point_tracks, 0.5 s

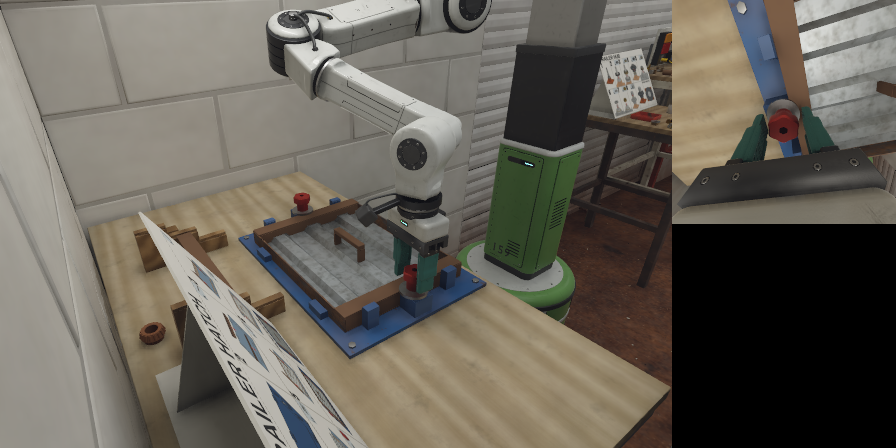R 130 87 712, 3 88 47, -49 -40 77, 49. Base. Camera 493, -4 -88 -48
0: (416.6, 210.8, 0.655)
1: (425.8, 284.9, 0.685)
2: (399.7, 264.6, 0.739)
base: (0.000, 0.000, 0.000)

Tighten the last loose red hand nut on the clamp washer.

0: (416.5, 210.4, 0.655)
1: (433.2, 273.4, 0.712)
2: (391.9, 275.1, 0.712)
